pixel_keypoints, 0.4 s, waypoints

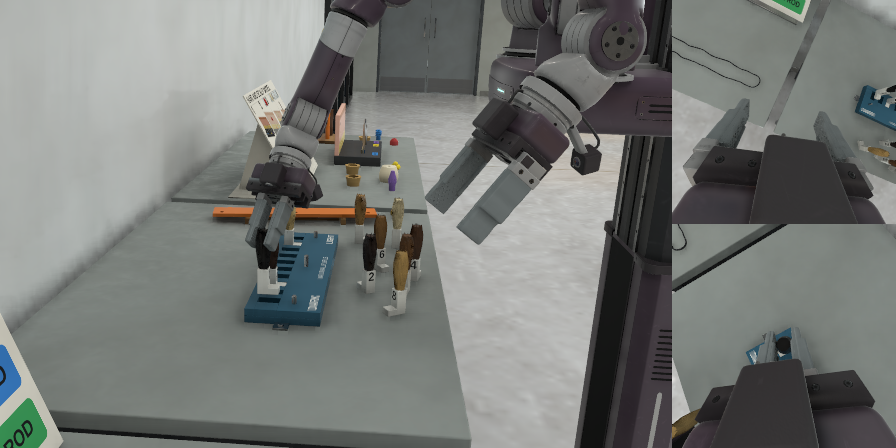R -116 24 1094, -28 89 -36, -91 -13 38, 22. L 126 -13 725, -63 76 13, -18 -31 93, 94. Base. Camera 474, 3 -96 -29

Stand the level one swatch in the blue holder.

R449426500435527501417523498 L695346500 B500500500
